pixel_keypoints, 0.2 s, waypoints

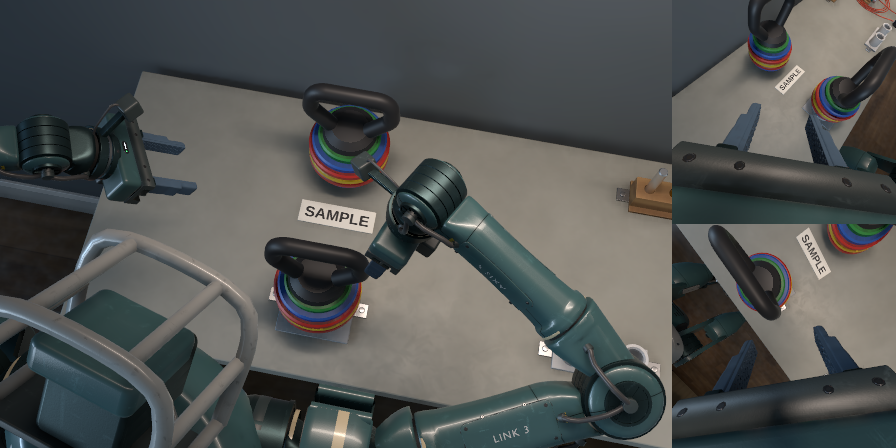R 71 29 1124, -16 30 94, 52 -78 34, 70. L -219 -79 1193, 66 8 74, 32 87 -38, 56. Base. Camera 1335, 1 -39 -92

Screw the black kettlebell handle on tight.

R619505494567573496606499495 L271397500 B500500500
